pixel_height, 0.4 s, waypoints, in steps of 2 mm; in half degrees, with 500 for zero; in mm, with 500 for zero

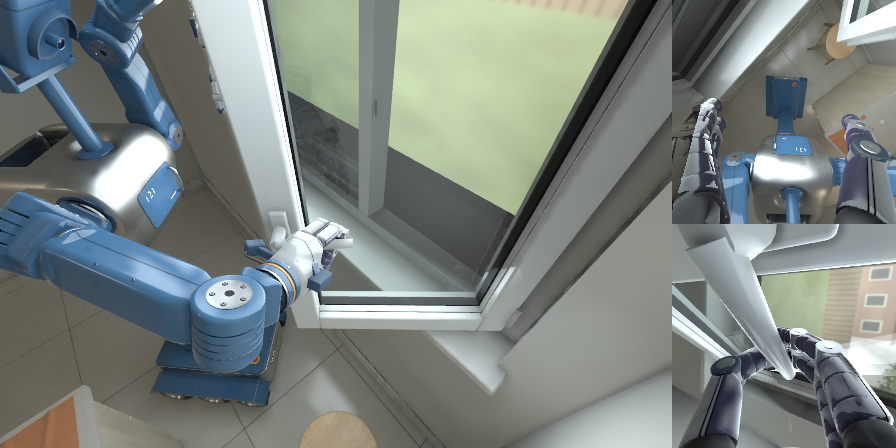R -20 382 328, 44 41 80, 20 -91 35, 0, tips 0 -5 141, 12 -4 143, -12 -3 144. L -238 278 668, 0 100 0, -9 0 -100, 126, tips 0 75 145, 12 -74 147, -12 -74 147. Camera 1794, -4 73 68, 100 5 0

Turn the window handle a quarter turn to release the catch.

R335237707500500500500t500521487i500483489m500482488 L231088758500500500500
